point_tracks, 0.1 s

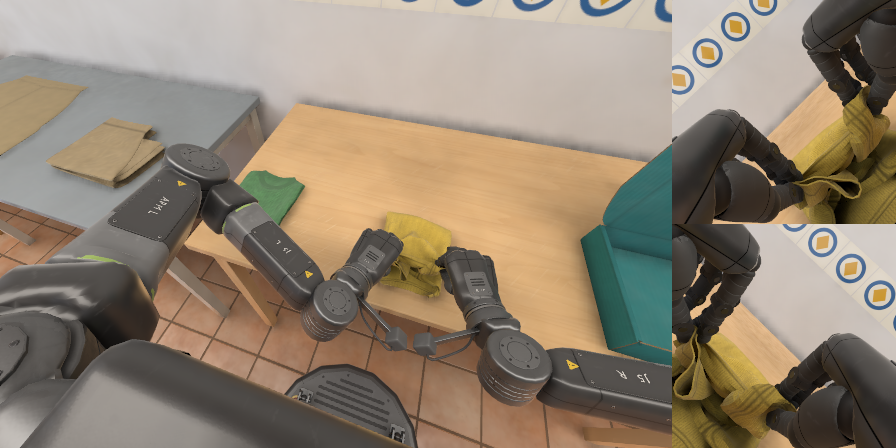R 219 86 536, 8 3 100, -5 -100 4, 0, tips 15 39 125, 23 52 126, 5 50 126, -13 47 121, -28 49 109. L 114 64 555, 30 9 95, -52 85 8, 0, tips 17 -40 125, 23 -51 126, 9 -51 127, -13 -47 122, -28 -49 109. Base. Head 18 51. Camera 568, -2 -60 -80
0: (467.5, 274.7, 0.416)
1: (442.8, 270.1, 0.535)
2: (442.2, 260.2, 0.536)
3: (0.015, 0.039, 0.125)
4: (0.023, 0.052, 0.126)
5: (0.005, 0.050, 0.126)
6: (-0.013, 0.047, 0.121)
7: (-0.028, 0.049, 0.109)
10: (381.3, 254.4, 0.441)
11: (386.2, 257.2, 0.556)
12: (391.3, 249.3, 0.554)
13: (0.017, -0.040, 0.125)
14: (0.023, -0.051, 0.126)
15: (0.009, -0.051, 0.127)
16: (-0.013, -0.047, 0.122)
17: (-0.028, -0.049, 0.109)
base: (0.000, 0.000, 0.000)
head: (0.322, 0.888)

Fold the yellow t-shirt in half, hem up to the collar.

0: (465.7, 280.1, 0.420)
1: (441.3, 273.5, 0.540)
2: (440.8, 263.5, 0.540)
3: (0.019, 0.072, 0.108)
4: (0.018, 0.031, 0.117)
5: (0.005, 0.041, 0.120)
6: (-0.013, 0.046, 0.121)
10: (379.2, 259.8, 0.446)
11: (384.8, 260.8, 0.561)
12: (389.9, 252.8, 0.559)
13: (0.019, -0.074, 0.108)
14: (0.019, -0.032, 0.117)
15: (0.005, -0.038, 0.120)
16: (-0.013, -0.048, 0.122)
17: (-0.028, -0.050, 0.109)
